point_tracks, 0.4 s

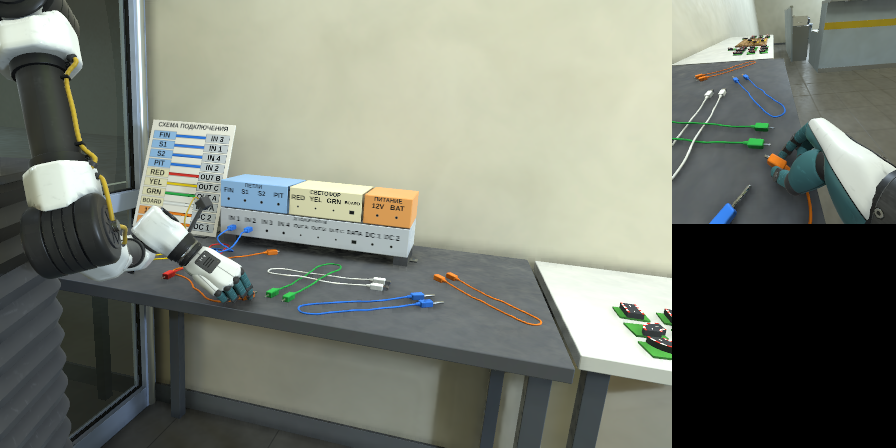R -194 148 996, 32 67 67, 80 19 -57, 5, tips 17 32 124, 16 59 125, 7 45 62, -10 43 56, -22 42 51. Base. Camera 395, 6 -97 -23
0: (215.5, 257.6, 0.916)
1: (239.3, 291.3, 1.003)
2: (247.3, 294.5, 0.989)
3: (0.017, 0.032, 0.124)
4: (0.016, 0.059, 0.125)
5: (0.007, 0.045, 0.062)
6: (-0.010, 0.043, 0.056)
7: (-0.022, 0.042, 0.051)
base: (0.000, 0.000, 0.000)

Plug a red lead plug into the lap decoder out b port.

0: (215.8, 257.9, 0.914)
1: (238.5, 291.2, 1.004)
2: (248.8, 295.3, 0.985)
3: (0.017, 0.027, 0.124)
4: (0.015, 0.064, 0.126)
7: (-0.021, 0.041, 0.051)
